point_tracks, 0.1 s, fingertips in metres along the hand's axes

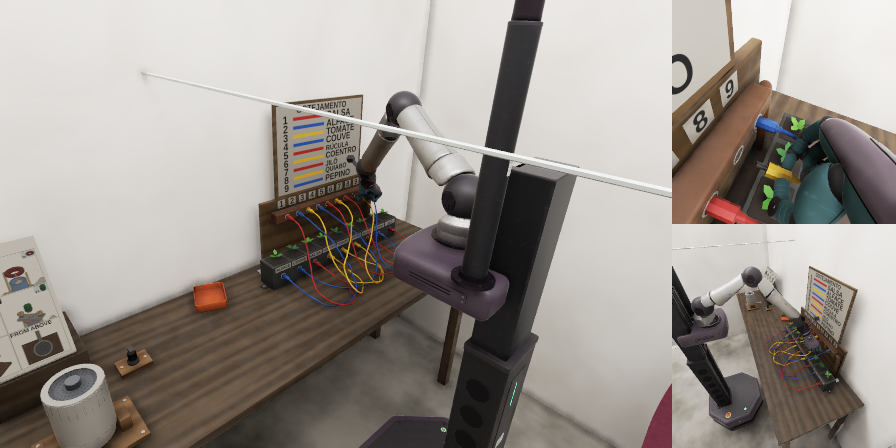R 109 -94 1687, -36 71 61, 72 -21 66, 3, tips 18 34 106, 19 58 108, 7 45 62, -10 43 56, -22 42 51. Base. Camera 834, 3 -90 -43
0: (373.1, 178.2, 1.613)
1: (359.3, 200.9, 1.679)
2: (363.0, 200.0, 1.694)
3 thumb: (0.018, 0.034, 0.106)
4 index: (0.019, 0.058, 0.108)
5 middle: (0.007, 0.045, 0.062)
6 ring: (-0.010, 0.043, 0.056)
7 little: (-0.022, 0.042, 0.051)
base: (0.000, 0.000, 0.000)

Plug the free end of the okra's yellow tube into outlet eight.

0: (371.1, 176.5, 1.619)
1: (358.7, 200.2, 1.683)
2: (362.1, 199.4, 1.696)
3 thumb: (0.019, 0.044, 0.102)
4 index: (0.020, 0.047, 0.102)
6 ring: (-0.010, 0.044, 0.056)
